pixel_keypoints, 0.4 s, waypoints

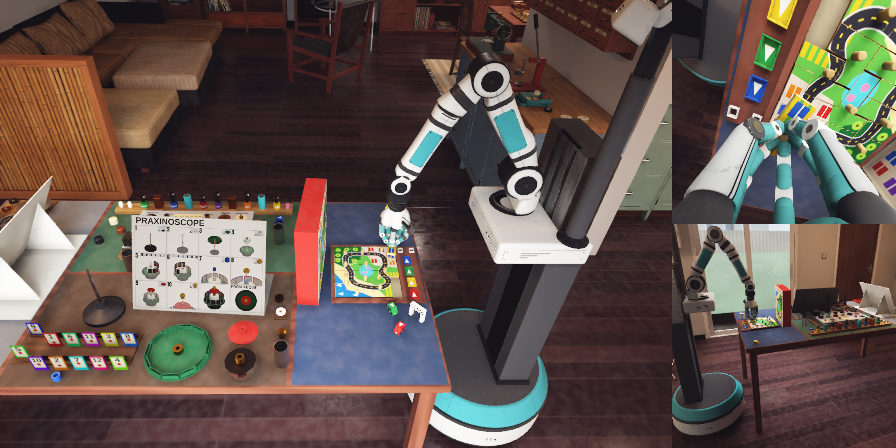R 202 62 1605, -2 79 61, -87 -31 38, 6, tips 0 -11 147, 10 -3 147, 6 9 147, -7 9 147, -11 -3 147. Base. Camera 1880, 2 -80 -60

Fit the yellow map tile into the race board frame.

R564523432562565437558564433t500514492i482506488m488483487r511485488l519506488 B500500500
